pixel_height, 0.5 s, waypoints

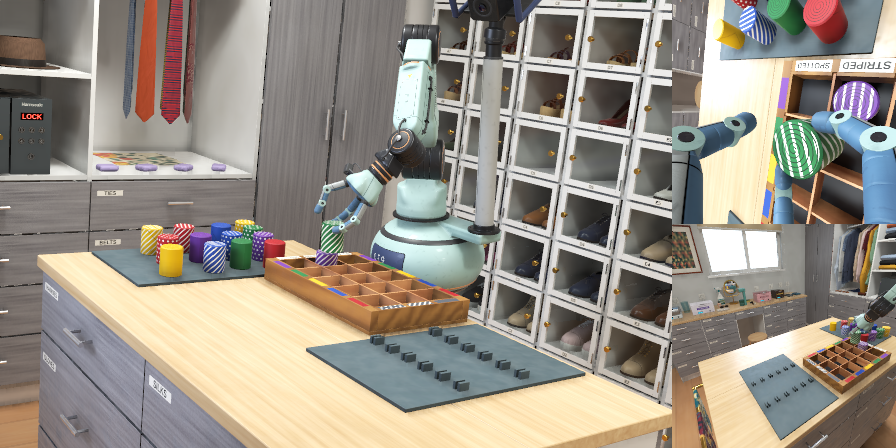R 28 427 2097, -66 75 -8, 74 66 10, 59, tips 0 -37 147, 33 18 147, -33 18 147. Base. Camera 601, 2 20 98, 100 -10 0

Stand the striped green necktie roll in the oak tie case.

R342233144500499500486t500500500i494499499m507499500 B499501499
